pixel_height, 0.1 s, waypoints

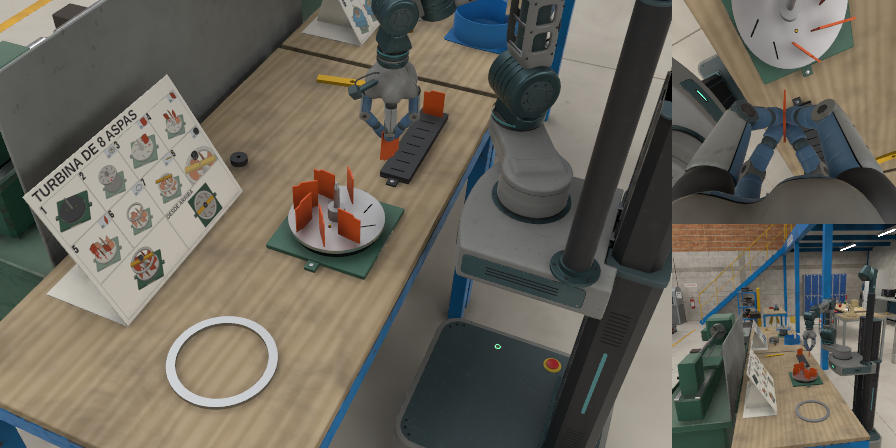R 101 875 1215, 1 100 1, 5 -1 100, 4, tips 0 -11 156, 12 0 156, 0 13 156, -10 0 157. Base. Camera 1070, 0 68 73, 100 1 0

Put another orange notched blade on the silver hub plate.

R372158188499553501496t500512493i481500489m500480488r521500487 B500500500
